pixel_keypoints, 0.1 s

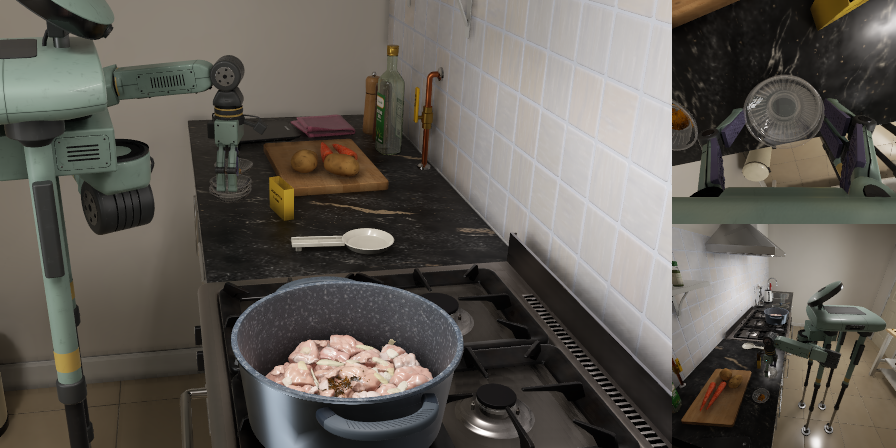R -241 -104 1876, -2 92 39, -6 39 -92, 93. Base. Camera 693, 2 -92 -39

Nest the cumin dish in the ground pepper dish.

R393361502399422505390449498 B500500500
